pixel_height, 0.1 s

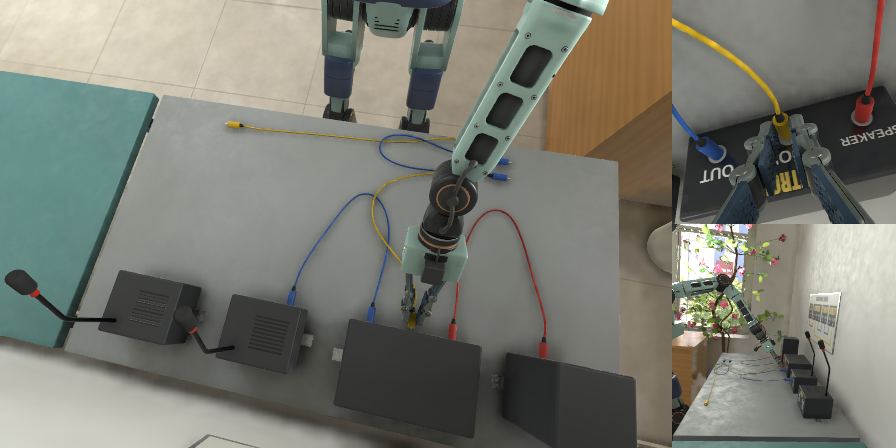R 109 707 22, -12 78 -61, 98 -1 -20, 14. Base. Camera 761, -6 96 28, 100 6 0

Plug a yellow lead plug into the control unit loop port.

R413319056499500500486 B500500500
